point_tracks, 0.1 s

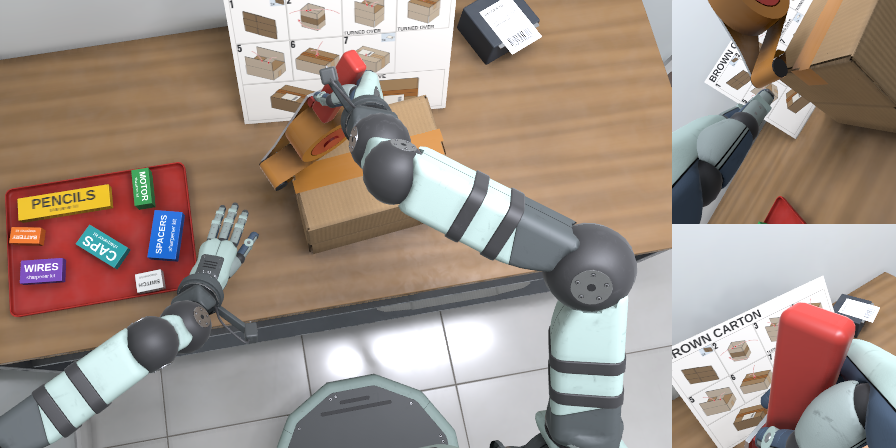R -12 -194 894, -70 -20 68, 65 -57 50, 13, tips 7 22 103, 18 45 105, 3 51 105, -11 49 102. L -170 63 1029, 1 10 99, -18 98 -10, 25, tips 47 -87 62, 23 -120 82, 4 -129 86, -15 -121 82. Base. Camera 1222, 1 -26 -97
0: (390.8, 91.2, 0.811)
1: (318.5, 91.4, 0.885)
2: (334.0, 80.6, 0.902)
3: (0.007, 0.022, 0.103)
4: (0.018, 0.045, 0.105)
5: (0.003, 0.051, 0.105)
6: (-0.011, 0.049, 0.102)
10: (215.3, 258.2, 0.909)
11: (227.6, 275.4, 1.026)
12: (232.9, 248.2, 1.031)
13: (0.047, -0.087, 0.062)
14: (0.023, -0.120, 0.082)
15: (0.004, -0.129, 0.086)
16: (-0.015, -0.121, 0.082)
base: (0.000, 0.000, 0.000)

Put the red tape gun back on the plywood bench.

0: (393.2, 92.5, 0.808)
1: (323.3, 90.4, 0.885)
2: (332.9, 83.7, 0.896)
3: (0.011, 0.046, 0.094)
4: (0.017, 0.038, 0.102)
5: (0.004, 0.038, 0.098)
6: (-0.010, 0.040, 0.098)
10: (216.6, 258.4, 0.909)
11: (228.7, 275.4, 1.026)
12: (234.0, 248.2, 1.031)
15: (0.004, -0.128, 0.086)
